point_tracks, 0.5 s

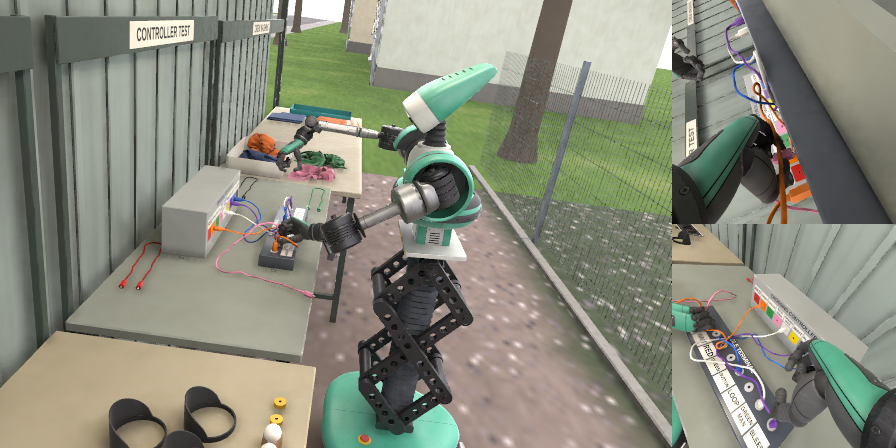R -183 -202 2131, 1 99 12, -88 7 -48, 16, tips 17 25 107, 17 68 108, 6 44 75, -10 41 66, -21 39 60. L -215 54 1875, -94 28 -20, 31 42 -85, 2, tips 16 -34 106, 18 -57 109, 6 -45 63, -10 -44 56, -22 -42 51. Base. Camera 1646, 13 -92 -36
0: (288.2, 141.5, 2.117)
1: (293.0, 172.0, 2.140)
2: (284.7, 172.2, 2.123)
3: (0.017, 0.025, 0.107)
4: (0.017, 0.068, 0.108)
5: (0.006, 0.044, 0.075)
6: (-0.010, 0.041, 0.066)
7: (-0.021, 0.039, 0.060)
10: (306.0, 228.5, 1.899)
11: (274.1, 239.7, 1.865)
12: (272.8, 236.9, 1.884)
13: (0.016, -0.034, 0.106)
14: (0.018, -0.057, 0.109)
15: (0.006, -0.045, 0.063)
16: (-0.010, -0.044, 0.056)
17: (-0.022, -0.042, 0.051)
base: (0.000, 0.000, 0.000)

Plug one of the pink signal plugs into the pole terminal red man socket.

0: (288.1, 141.5, 2.117)
1: (292.9, 171.9, 2.140)
2: (284.6, 172.1, 2.123)
3: (0.016, 0.025, 0.106)
7: (-0.021, 0.040, 0.059)
10: (303.5, 228.2, 1.899)
11: (271.5, 239.2, 1.866)
12: (270.3, 236.6, 1.883)
13: (0.019, -0.046, 0.100)
14: (0.022, -0.038, 0.099)
15: (0.006, -0.046, 0.061)
16: (-0.010, -0.045, 0.054)
17: (-0.022, -0.043, 0.050)
